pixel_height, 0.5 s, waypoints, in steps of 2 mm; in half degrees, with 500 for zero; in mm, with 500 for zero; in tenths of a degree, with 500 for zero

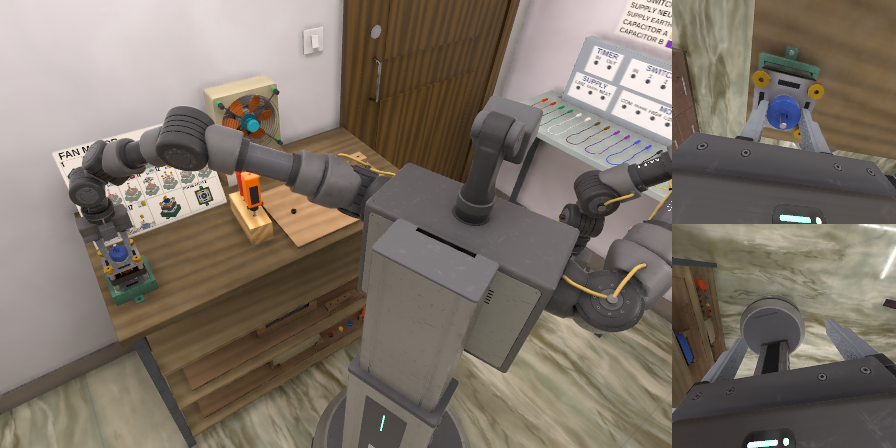R 580 848 727, 0 100 0, 81 0 -58, 110. L -547 808 766, 0 100 0, 83 0 56, 43. Base. Camera 1762, 2 67 74, 100 -2 0

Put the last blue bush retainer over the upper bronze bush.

R548278457 L117251474500500500489 B500500500
